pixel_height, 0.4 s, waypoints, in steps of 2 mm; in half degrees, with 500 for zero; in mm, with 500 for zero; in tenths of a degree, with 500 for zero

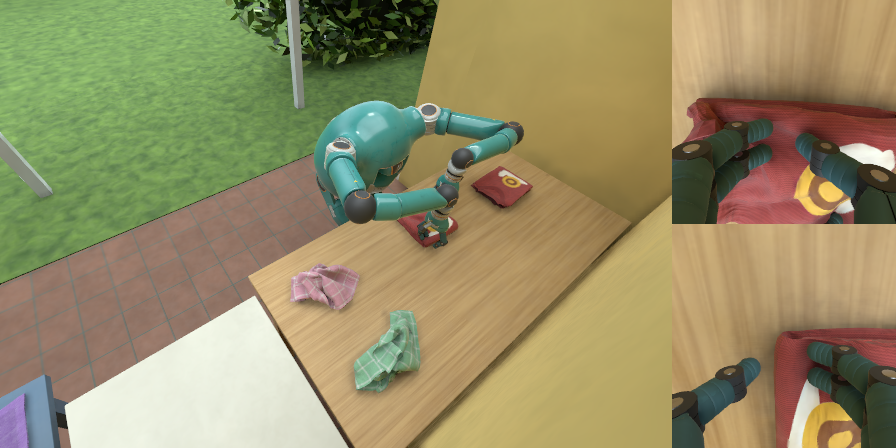R 371 928 713, 3 100 1, -58 1 81, 37, tips 0 -28 145, 12 26 147, -12 27 147. L 425 910 872, -11 99 -2, 58 5 -81, 18, tips 0 18 145, 12 -17 147, -12 -17 147. Base. Camera 1763, 2 76 65, 100 -2 0

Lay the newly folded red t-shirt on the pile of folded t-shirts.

R429241412500500500502t500499500i500501500m500501500 L436206423500500500501t500500500i500500500m500500500
